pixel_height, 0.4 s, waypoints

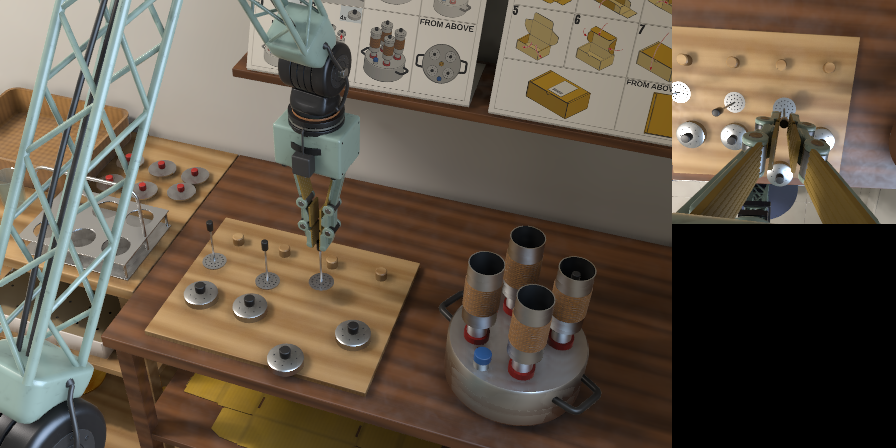R -33 979 1134, 0 100 0, 91 0 -42, 11. Camera 1145, 0 64 76, 100 0 0

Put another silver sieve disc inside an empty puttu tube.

R368209273500500500489
